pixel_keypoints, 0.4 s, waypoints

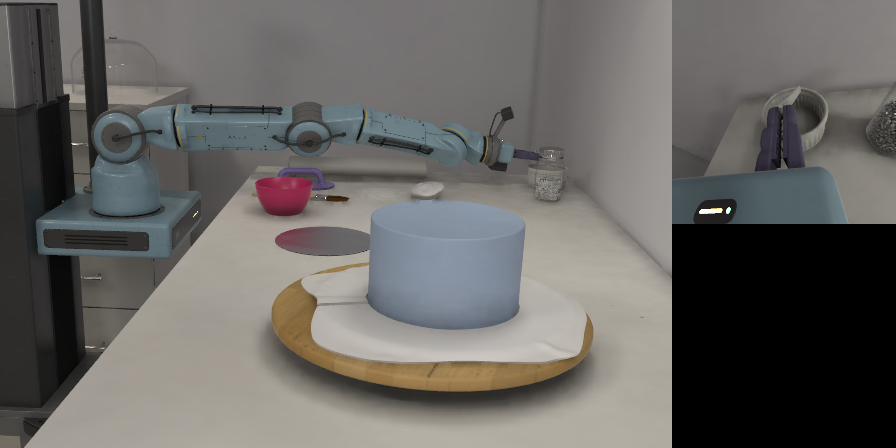R 452 -156 1861, 99 12 10, 7 26 -96, 3. Base. Camera 403, 2 -96 -26

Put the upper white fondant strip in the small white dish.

R644393502693402499695404503 B500500500
